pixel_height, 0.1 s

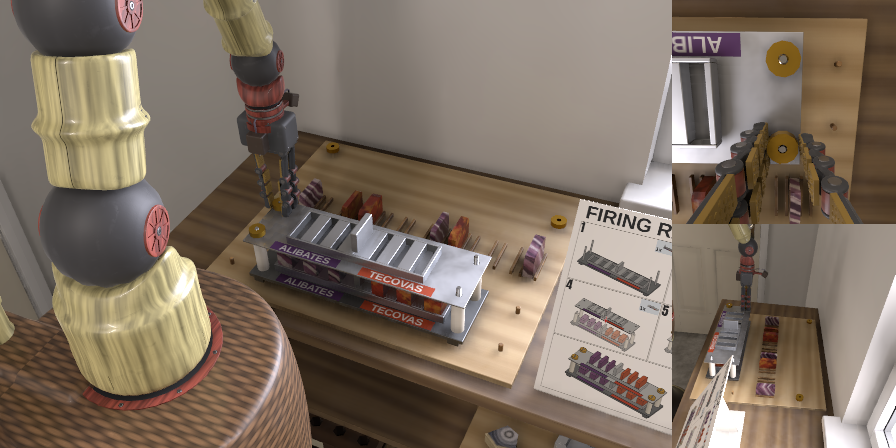R -168 826 1091, 0 100 -1, -91 1 42, 29. Base. Camera 956, -5 63 77, 100 8 0

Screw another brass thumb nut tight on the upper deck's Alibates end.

R278198130500501500471 B500500500
